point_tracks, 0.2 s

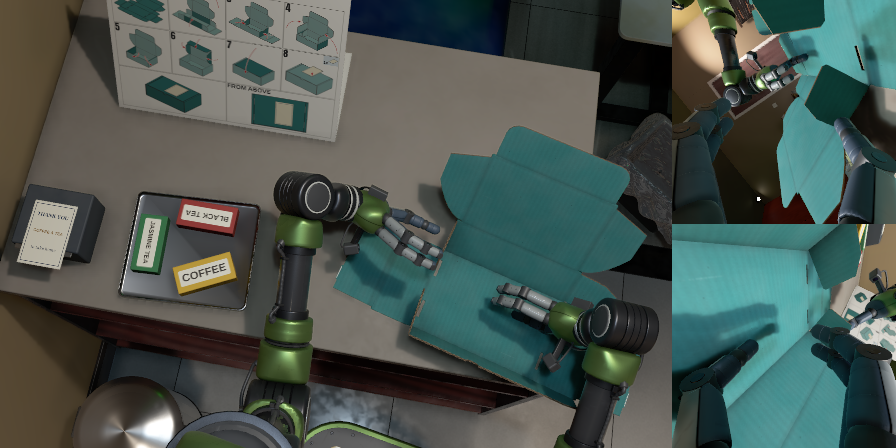R 302 142 1339, -70 -19 69, -53 -50 -68, 58, tips 0 -37 145, 12 38 147, -12 38 147. L 159 30 1295, 89 45 4, 13 -35 93, 115, tips 0 67 146, 12 -65 147, -12 -65 147. Base. Camera 1365, 0 -29 -96
0: (573.8, 325.2, 1.256)
1: (518.7, 314.9, 1.365)
2: (501.6, 295.5, 1.312)
3: (0.000, -0.037, 0.145)
4: (0.012, 0.038, 0.147)
5: (-0.012, 0.038, 0.147)
10: (365.9, 208.8, 1.290)
11: (430.8, 226.7, 1.357)
12: (429.4, 256.8, 1.232)
13: (0.000, 0.067, 0.146)
14: (0.012, -0.065, 0.147)
15: (-0.012, -0.065, 0.147)
base: (0.000, 0.000, 0.000)

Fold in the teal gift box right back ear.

0: (572.3, 326.9, 1.266)
1: (521.0, 321.0, 1.386)
2: (496.8, 292.8, 1.310)
3: (0.000, -0.071, 0.141)
4: (0.012, 0.038, 0.146)
5: (-0.012, 0.039, 0.146)
10: (368.5, 211.7, 1.282)
11: (439.4, 219.6, 1.339)
12: (425.6, 271.0, 1.238)
